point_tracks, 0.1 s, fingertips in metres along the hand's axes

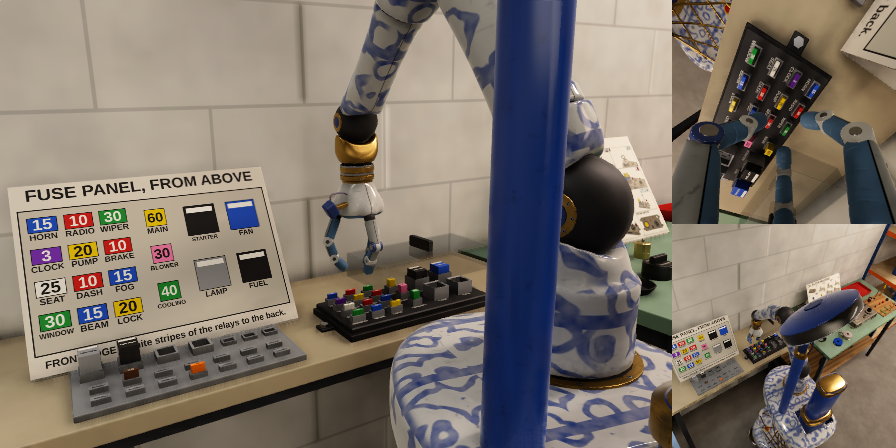R 42 70 933, 4 97 23, -47 -18 86, 42, tips 0 -29 147, 25 14 146, -25 14 146. Base. Camera 376, -3 -97 -22
0: (356.7, 196.1, 0.906)
1: (367.4, 265.7, 0.906)
2: (349.9, 257.2, 0.960)
3 thumb: (0.000, -0.029, 0.147)
4 index: (0.025, 0.014, 0.146)
5 middle: (-0.025, 0.014, 0.146)
base: (0.000, 0.000, 0.000)

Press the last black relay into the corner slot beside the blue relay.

0: (328.9, 199.9, 0.879)
1: (339.8, 271.7, 0.879)
2: (323.2, 262.6, 0.933)
3 thumb: (0.000, -0.029, 0.146)
5 middle: (-0.025, 0.015, 0.146)
